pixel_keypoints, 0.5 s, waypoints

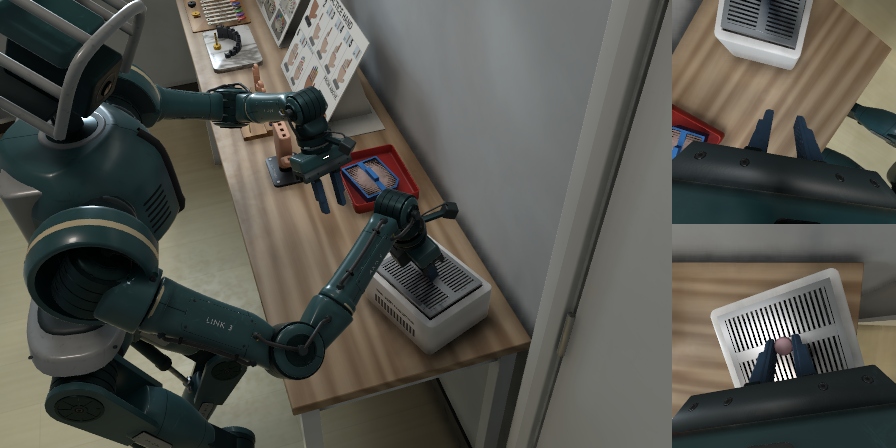R 176 86 1335, 35 54 77, 52 57 -64, 23. L -6 -42 1393, 24 86 44, -80 44 -41, 30. Base. Camera 1095, -5 -73 -68

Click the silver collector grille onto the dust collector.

R573525507586567502592577512 L481387499486475500506460500 B499500500
